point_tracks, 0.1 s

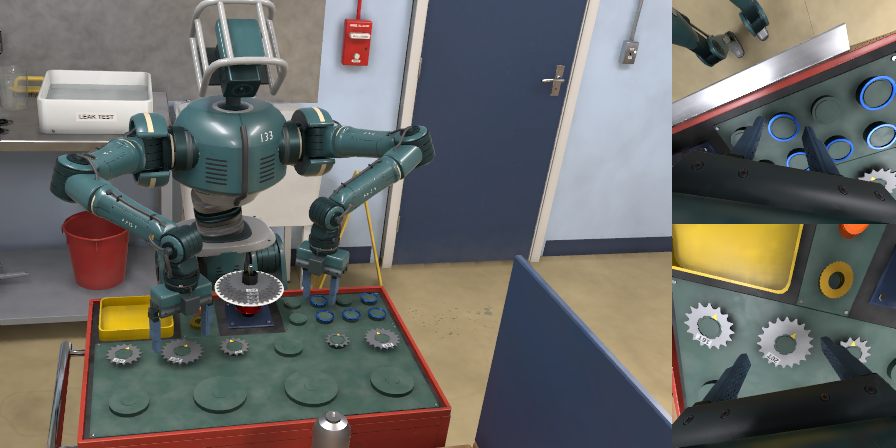R -308 225 1521, -9 90 43, 77 -21 60, 98. L -38 164 1754, -9 90 43, 92 23 -30, 53. Base. Camera 1898, 9 -90 -43
0: (180.5, 283.8, 1.469)
1: (153.2, 344.9, 1.486)
2: (206.1, 327.2, 1.557)
10: (322.4, 248.3, 1.702)
11: (332.9, 298.7, 1.743)
12: (303.8, 290.4, 1.765)
base: (0.000, 0.000, 0.000)

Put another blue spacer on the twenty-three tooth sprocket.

0: (180.3, 284.0, 1.469)
1: (153.1, 345.1, 1.486)
2: (206.0, 327.3, 1.557)
10: (322.4, 249.1, 1.703)
11: (332.9, 299.5, 1.744)
12: (303.7, 291.2, 1.766)
